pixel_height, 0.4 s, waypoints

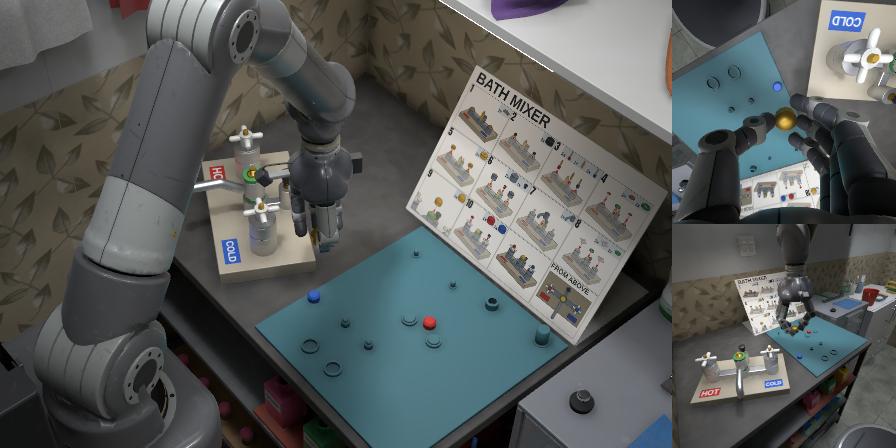R -21 1188 1180, 0 100 -1, -20 1 98, 27, tips 0 -24 175, 30 16 177, 0 27 179, -30 18 177. Base. Camera 1343, 0 71 71, 100 0 0

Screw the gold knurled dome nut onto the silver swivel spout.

R274170182500458500486t500508498i500500500m500489497r500500500 B500500500
